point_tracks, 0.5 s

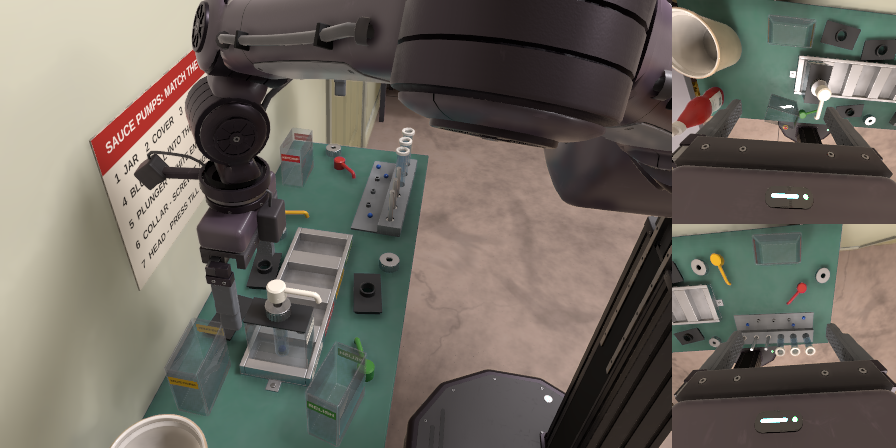R 20 -293 1060, 0 78 63, 20 -62 76, 110. L -100 65 620, 0 77 63, 21 -62 76, 110. Base. Camera 1434, 0 -77 -63
0: (345.9, 13.7, 0.985)
1: (338.8, 89.5, 1.011)
2: (350.8, 62.7, 1.110)
10: (236.9, 195.6, 0.544)
11: (265.6, 242.8, 0.669)
12: (228.4, 321.4, 0.570)
base: (0.000, 0.000, 0.000)

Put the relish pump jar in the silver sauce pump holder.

0: (345.5, 13.9, 0.985)
1: (338.5, 89.6, 1.011)
2: (350.5, 62.9, 1.110)
10: (258.0, 213.6, 0.555)
11: (268.6, 267.3, 0.665)
12: (265.4, 322.5, 0.596)
